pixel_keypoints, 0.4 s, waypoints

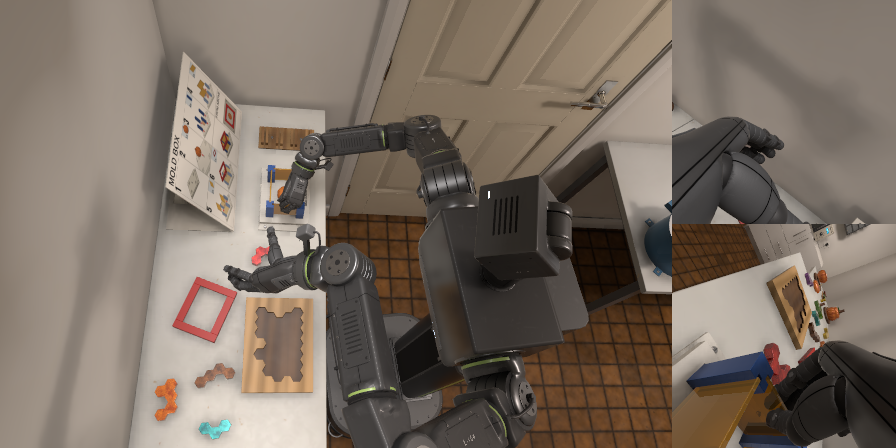R -145 -50 1498, -55 40 73, 2 88 -47, 0, tips 12 31 104, 20 41 105, 4 42 104, -8 34 51, -17 32 46. L -148 48 911, -53 -47 71, 72 -69 7, 81, tips 13 10 103, 18 -89 104, 3 -90 105, -11 -90 102, -24 -88 86. Base. Camera 1432, 13 -40 -91

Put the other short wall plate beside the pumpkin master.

R470445502449466503449479500t504527486i495484492m500487493r500500501l501500500 L445597500435509500393569500 B500500500
